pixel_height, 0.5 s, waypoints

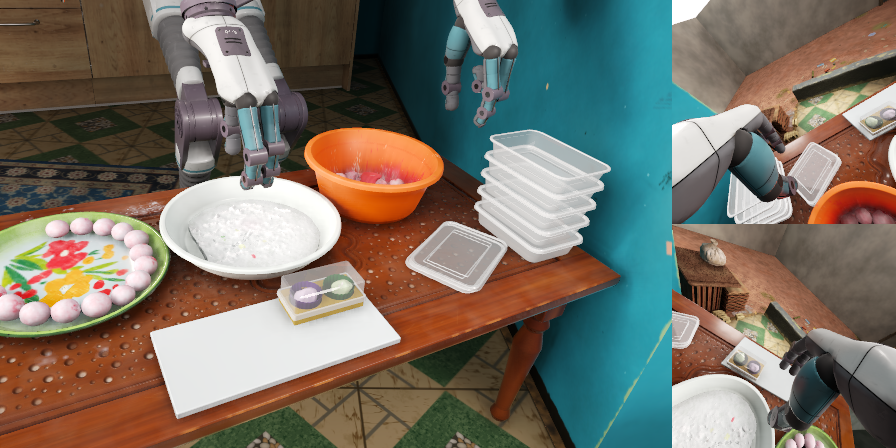R -92 297 615, -3 100 4, 47 5 -88, 70, tips 21 13 153, 34 103 155, 9 103 154. L 228 257 778, -1 100 1, -49 -1 87, 28, tips 21 -25 153, 22 -91 155, 9 -54 93. Camera 504, 5 53 85, 100 -9 0

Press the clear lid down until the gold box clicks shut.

done
